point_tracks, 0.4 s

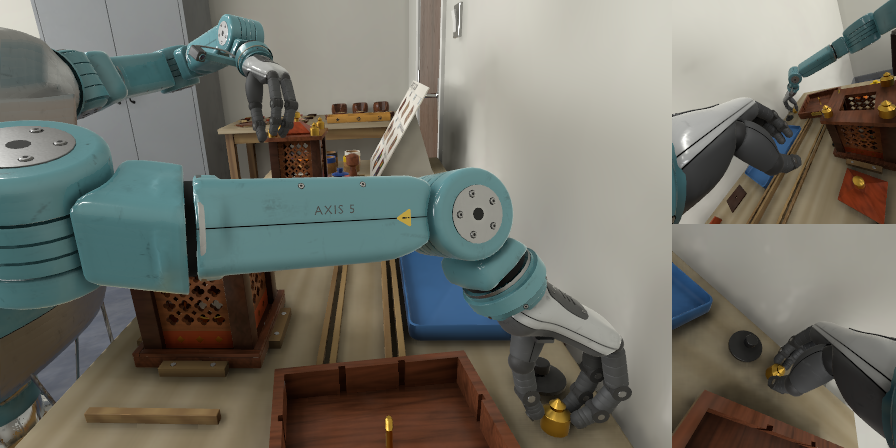R 203 168 408, 5 94 34, 100 -2 -9, 20, tips 15 29 125, 24 64 126, 6 64 125. L -106 -150 711, 4 100 -2, -67 5 74, 29, tips 15 -25 125, 24 -69 125, 6 -69 125. Base. Camera 1153, -5 -94 -34
0: (571.7, 289.7, 0.367)
1: (532.7, 404.7, 0.410)
2: (577.6, 405.4, 0.406)
3: (0.015, 0.029, 0.125)
4: (0.024, 0.064, 0.126)
5: (0.006, 0.064, 0.125)
10: (266.0, 55.8, 0.714)
11: (260.6, 132.6, 0.729)
12: (277.8, 126.3, 0.693)
13: (0.015, -0.025, 0.125)
14: (0.024, -0.069, 0.125)
15: (0.006, -0.069, 0.125)
base: (0.000, 0.000, 0.000)

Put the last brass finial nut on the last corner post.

0: (570.7, 294.9, 0.369)
1: (541.9, 408.9, 0.411)
2: (567.2, 409.2, 0.409)
3: (0.017, 0.047, 0.119)
4: (0.022, 0.055, 0.122)
5: (0.006, 0.057, 0.122)
10: (266.2, 55.5, 0.714)
11: (260.7, 132.3, 0.729)
12: (277.9, 126.1, 0.692)
15: (0.006, -0.068, 0.125)
